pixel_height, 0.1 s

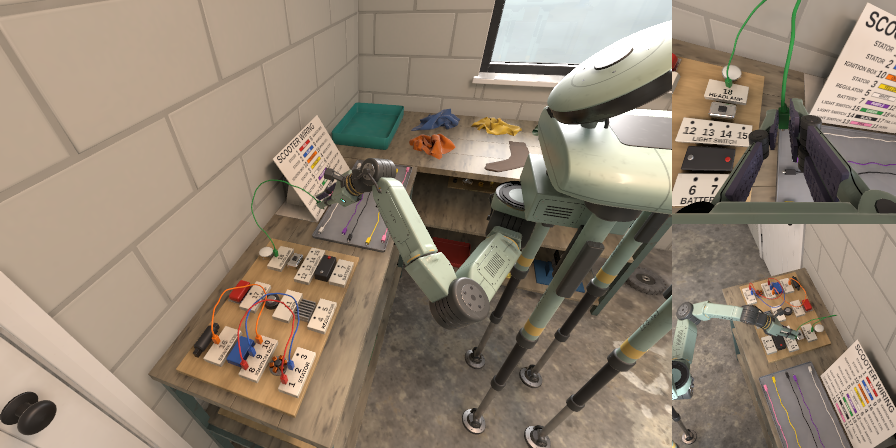R -69 583 804, -63 65 43, 29 -31 90, 12. Base. Camera 812, -3 64 76, 100 5 0

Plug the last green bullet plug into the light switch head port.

R321211214499512516495 B500500500
